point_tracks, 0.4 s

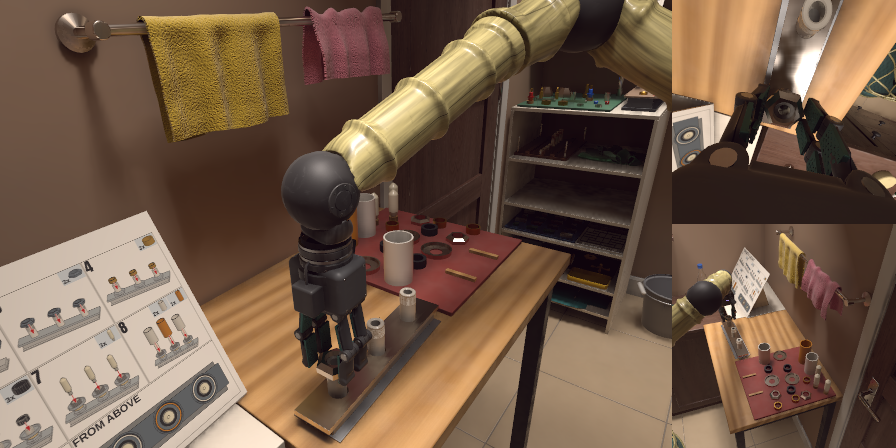R -2 173 580, 6 91 41, 80 20 -57, 47. Camera 1315, -6 -91 -41
0: (327.0, 275.7, 0.530)
1: (313.8, 344.2, 0.599)
2: (354.2, 363.2, 0.560)

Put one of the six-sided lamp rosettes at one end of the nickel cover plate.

0: (327.3, 282.5, 0.534)
1: (317.6, 351.5, 0.600)
2: (350.3, 367.2, 0.568)
